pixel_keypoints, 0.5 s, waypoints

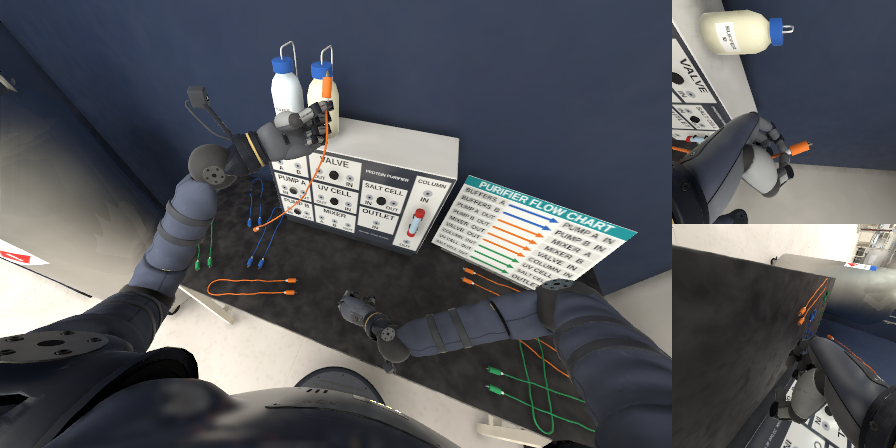R 68 225 700, 20 -31 93, -97 9 24, 21, tips 16 22 107, 17 72 107, 6 44 74, -10 40 66, -22 39 60. L -6 -196 367, 86 -22 -46, -33 44 -84, 0, tips 18 -37 106, 19 -53 108, 6 -45 64, -10 -43 57, -22 -41 52. Base. Head 11 52. Camera 763, 0 -62 -78

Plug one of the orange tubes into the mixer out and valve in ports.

R516647500526605502516606498t500500500i500500500m500500499r500500500l500500499 L437363505t500495497i501505497m500500501r500500500l500500499 B500500500
